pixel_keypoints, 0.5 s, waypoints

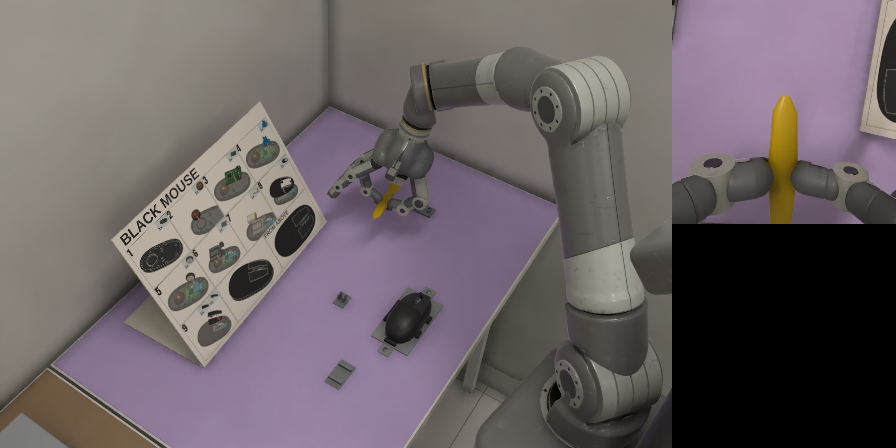R 93 -40 1545, -27 72 64, -88 -46 14, 10, tips 0 -19 157, 30 95 176, 0 14 160, -30 94 177. Base. Camera 1220, 0 -68 -74

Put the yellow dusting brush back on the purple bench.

R547369560539438561530433559t500503499i500500499m500491495r500501499
